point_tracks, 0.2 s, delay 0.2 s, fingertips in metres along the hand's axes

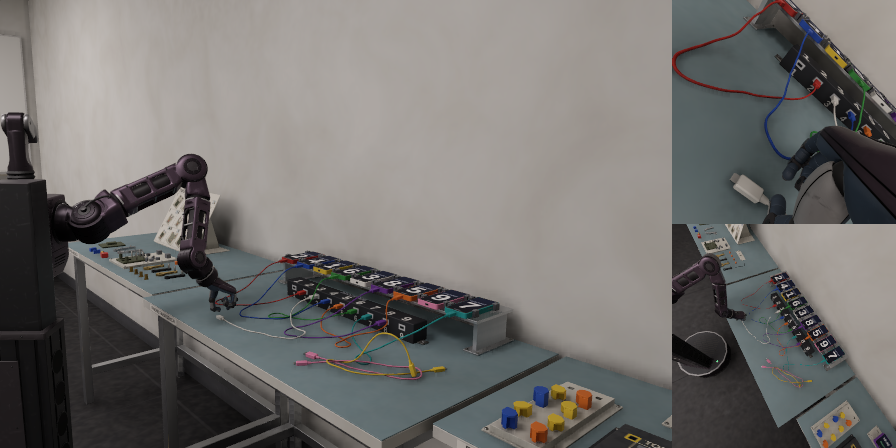R -333 260 1673, 0 99 17, 81 -10 58, 8, tips 15 25 91, 15 54 91, 5 37 63, -9 34 56, -18 33 50. Base. Camera 569, 1 -99 -17
0: (221.7, 271.4, 1.653)
1: (218.4, 311.5, 1.665)
2: (227.2, 309.7, 1.682)
3 thumb: (0.015, 0.025, 0.091)
4 index: (0.015, 0.054, 0.091)
5 middle: (0.005, 0.037, 0.063)
6 ring: (-0.009, 0.034, 0.056)
7 little: (-0.018, 0.033, 0.050)
base: (0.000, 0.000, 0.000)

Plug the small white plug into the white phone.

0: (222.4, 280.5, 1.657)
1: (219.1, 320.5, 1.669)
2: (227.9, 318.7, 1.685)
3 thumb: (0.015, 0.024, 0.091)
4 index: (0.014, 0.054, 0.091)
5 middle: (0.005, 0.036, 0.062)
7 little: (-0.018, 0.033, 0.049)
